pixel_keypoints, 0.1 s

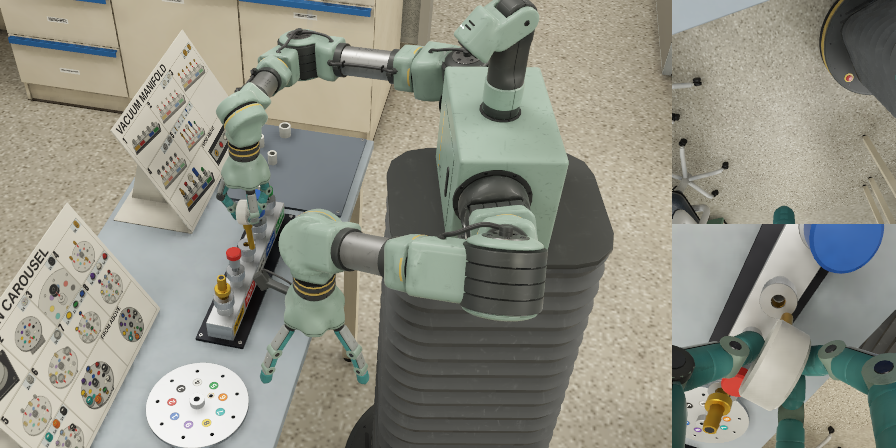R -176 -17 1725, -1 78 63, 97 15 -16, 17, tips 0 -23 146, 9 11 142, -8 11 142. L -32 196 1299, -1 73 68, 0 -68 73, 142, tips 0 82 147, 71 -41 147, -71 -41 147. Base. Camera 2190, 1 -73 -68

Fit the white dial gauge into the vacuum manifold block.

R411415500408486499419489501t500511495i499494498m502493498 L478612500479631500477757500 B500500500
